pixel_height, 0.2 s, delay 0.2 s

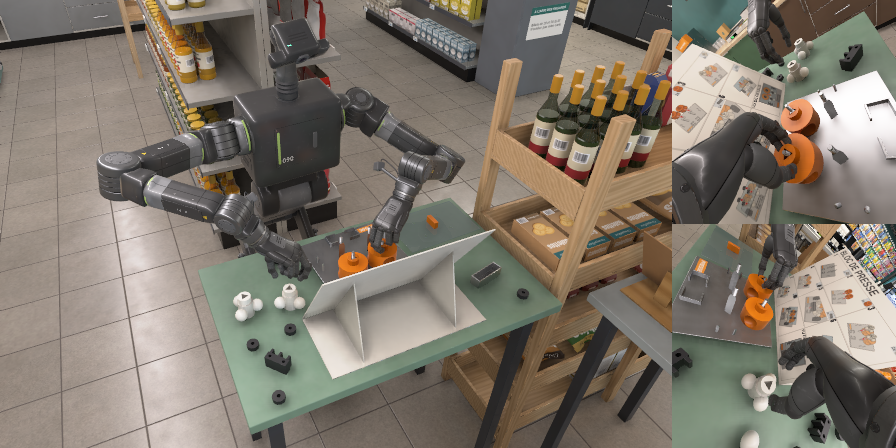R -128 881 904, 0 100 0, 100 0 -4, 48, tips 15 16 124, 24 78 125, 6 78 125, -10 40 66, -21 39 59. L 119 902 1041, 0 100 0, 63 0 78, 27, tips 15 -26 125, 24 -69 125, 6 -67 125, -10 -41 61, -21 -40 55. Base. Camera 992, -1 63 78, 100 1 0

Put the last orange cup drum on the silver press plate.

R287273111500500500499t500500500i500500500r500500500l500500500 L382246077500500500485t501494498i499504499m500502499r500500501l500501501
